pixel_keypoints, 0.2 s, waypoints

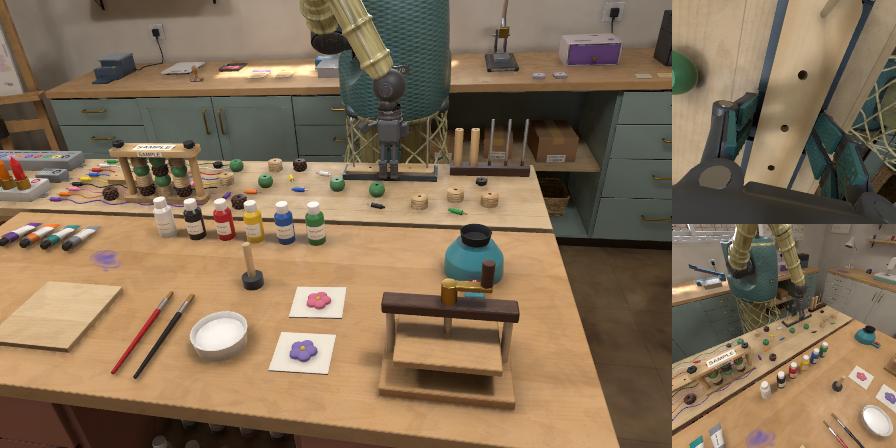R 154 -160 1422, 7 86 51, 20 -51 84, 70. Base. Camera 1467, -7 -86 -51

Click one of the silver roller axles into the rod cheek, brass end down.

R554329482553401483556383483 B500500500
